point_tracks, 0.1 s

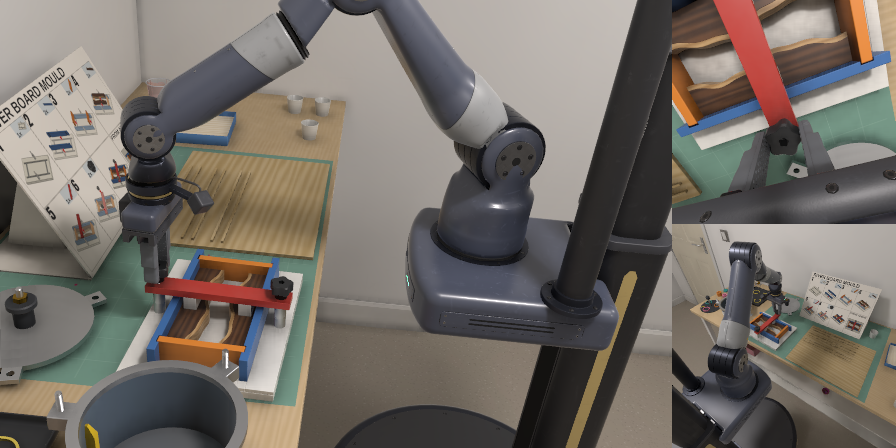R -267 64 1045, -8 86 51, -16 49 -86, 33. Base. Camera 1501, 8 -86 -50
0: (151.5, 195.2, 0.984)
1: (162.6, 256.4, 1.067)
2: (149.2, 275.6, 1.022)
base: (0.000, 0.000, 0.000)

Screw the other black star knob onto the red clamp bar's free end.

0: (152.5, 196.3, 0.985)
1: (162.8, 259.9, 1.062)
2: (149.9, 273.7, 1.029)
